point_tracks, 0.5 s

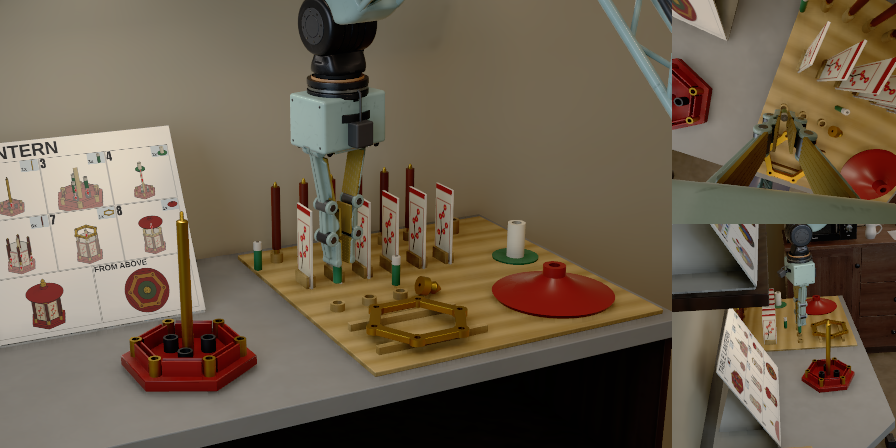R 5 37 1690, 1 95 32, 77 -21 60, 12. Camera 675, 0 -95 -31
0: (337.5, 170.8, 1.651)
1: (329.8, 249.7, 1.680)
2: (346.2, 244.9, 1.699)

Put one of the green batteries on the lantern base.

0: (262.6, 183.9, 1.556)
1: (264.5, 267.4, 1.584)
2: (265.0, 262.5, 1.603)
